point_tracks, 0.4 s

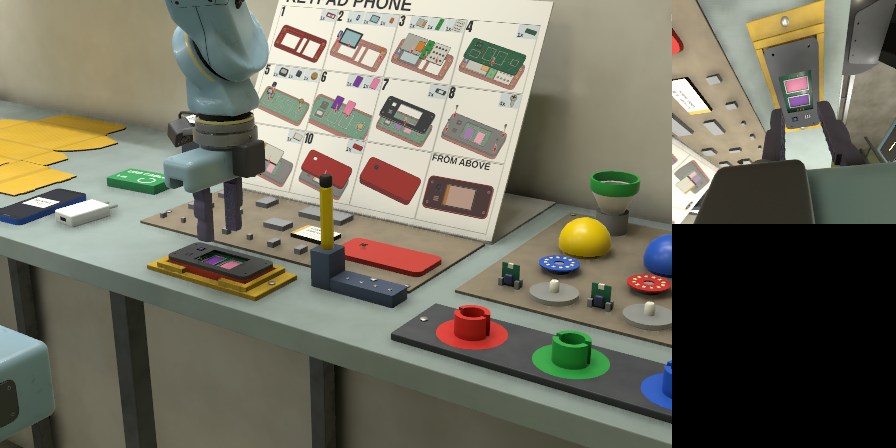R -118 -4 1101, 1 94 33, -59 27 -76, 34. Base. Camera 421, -2 -94 -34
0: (223.6, 113.6, 1.061)
1: (244.9, 212.7, 1.121)
2: (212.5, 225.7, 1.080)
base: (0.000, 0.000, 0.000)

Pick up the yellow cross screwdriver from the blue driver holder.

0: (256.4, 43.2, 1.023)
1: (273.0, 150.9, 1.079)
2: (248.0, 159.4, 1.047)
